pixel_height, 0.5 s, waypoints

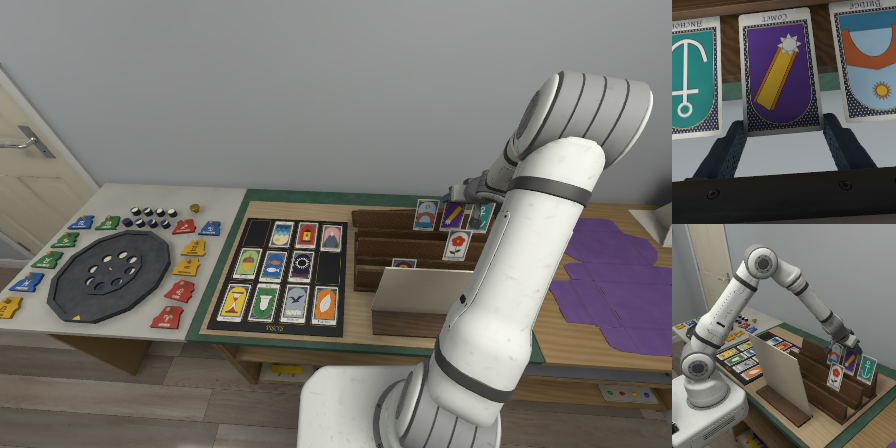R 391 610 653, 4 79 62, -100 -1 7, 70. Base. Head 0 48. Camera 803, 0 74 67, 100 0 0

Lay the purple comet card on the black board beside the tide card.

R455182264497500500499 B500500500 E501500
